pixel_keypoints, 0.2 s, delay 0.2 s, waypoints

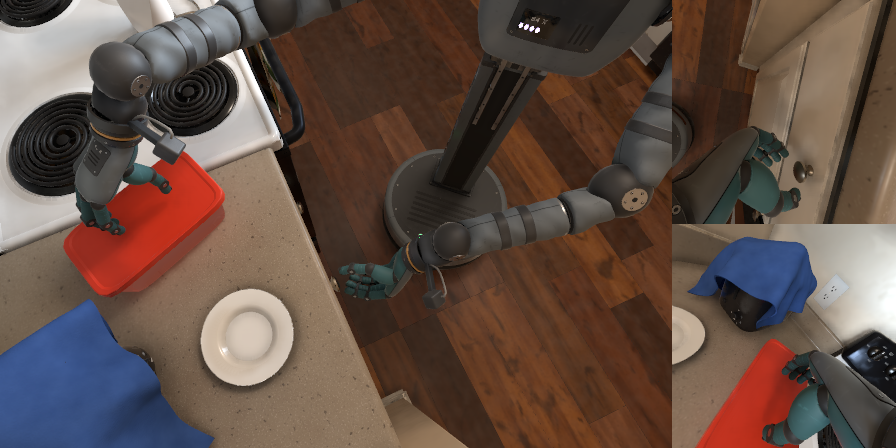R -299 -27 606, 4 34 94, -72 66 -21, 75, tips 15 2 125, 21 92 126, 4 92 125, -12 93 122, -27 93 108. L 25 109 775, -96 0 29, -22 -66 -72, 47, tips 15 -17 124, 21 -78 126, 4 -80 125, -12 -80 122, -27 -81 109. Camera 845, -5 -33 -94

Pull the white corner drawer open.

R269432556338452546288512545t500499500i500500500m500500500r500500500l500500500 L559594496495577499502602494t500501500i500501500m500502500r500501500l500501500
